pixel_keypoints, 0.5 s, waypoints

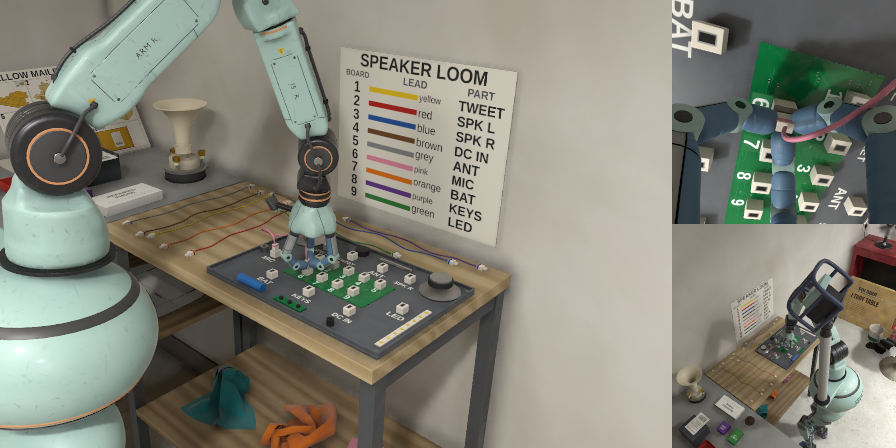R -53 84 1276, -8 86 51, 83 -22 51, 7, tips 0 -13 133, 11 8 133, -6 3 129. Base. Camera 603, 2 -92 -39

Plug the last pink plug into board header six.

R477489503469569503477566500t500513491i481487484m511494491 B500500500
